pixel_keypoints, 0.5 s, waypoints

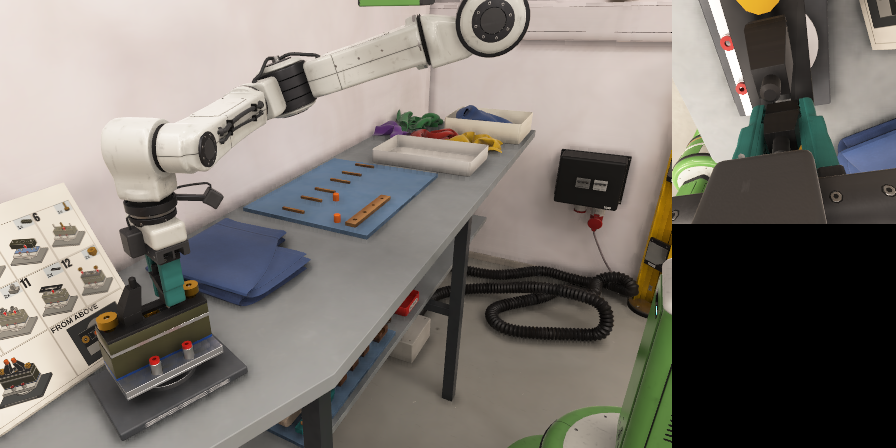R -252 101 744, 3 91 42, -67 -29 68, 27. Base. Camera 1397, -3 -91 -42

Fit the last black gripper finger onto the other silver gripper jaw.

R321499506337610518332602494 B500500500
